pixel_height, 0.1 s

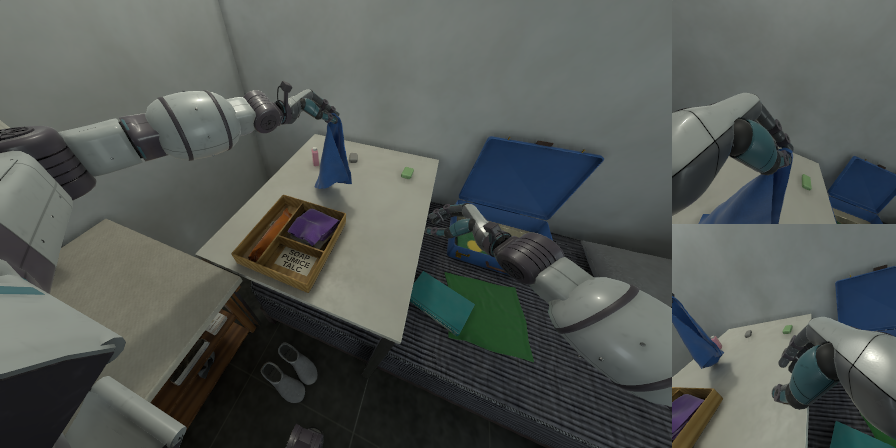R 299 514 453, -64 65 41, 47 -9 88, 34, tips 22 31 154, 29 85 155, 6 85 154. L -11 331 780, 86 49 13, 5 17 -98, 0, tips 18 -48 153, 30 -63 154, 4 -63 156. Base. Head 22 49. Camera 689, 0 75 66, 100 0 0

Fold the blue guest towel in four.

R433223176500500500501t500500500i500500500m500500500 L338112377495505493500t507471488i498519491m503513493 B500500500
